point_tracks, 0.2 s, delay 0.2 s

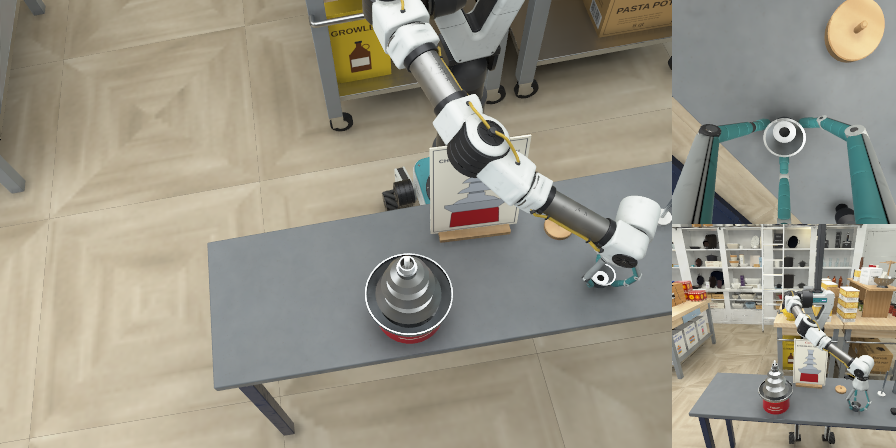R 636 128 1565, 11 47 87, 87 -48 15, 48, tips 0 -30 200, 28 16 199, -25 15 200. Base. Camera 1519, -11 -47 -87
0: (613.7, 254.8, 1.460)
1: (589.1, 283.4, 1.560)
2: (612.0, 269.5, 1.570)
3: (0.000, -0.030, 0.200)
4: (0.028, 0.016, 0.199)
5: (-0.025, 0.015, 0.200)
base: (0.000, 0.000, 0.000)

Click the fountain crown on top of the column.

0: (612.9, 256.3, 1.466)
1: (592.6, 282.1, 1.568)
2: (607.3, 273.3, 1.574)
3: (0.000, -0.023, 0.200)
4: (0.022, 0.012, 0.199)
5: (-0.019, 0.011, 0.200)
